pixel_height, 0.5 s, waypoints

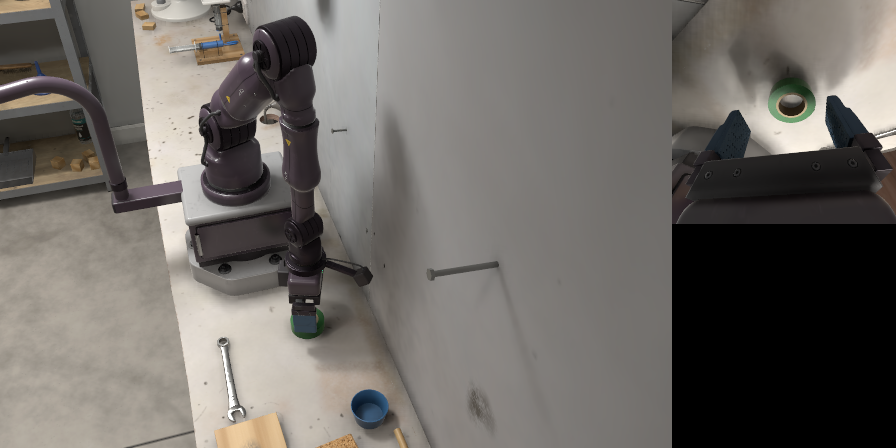R -58 858 769, 0 100 0, -7 0 -100, 94. Camera 909, -1 66 75, 100 1 0

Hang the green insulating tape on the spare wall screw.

R307309040500500500486
